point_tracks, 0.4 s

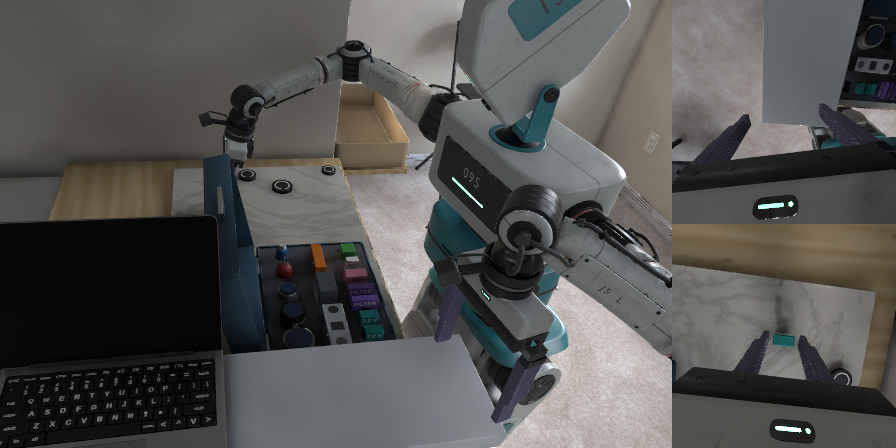R -293 -82 1428, -35 77 53, -17 -61 77, 54. L 184 199 764, -10 79 61, -40 -59 70, 128. Base. Camera 1749, 10 -79 -61
0: (231.4, 151.1, 1.364)
1: (219.7, 199.2, 1.399)
2: (219.4, 182.6, 1.456)
10: (494.2, 307.9, 0.692)
11: (441.2, 330.1, 0.816)
12: (503.8, 414.4, 0.712)
base: (0.000, 0.000, 0.000)

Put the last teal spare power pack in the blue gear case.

0: (231.3, 151.1, 1.363)
1: (219.7, 194.9, 1.413)
2: (219.6, 186.6, 1.442)
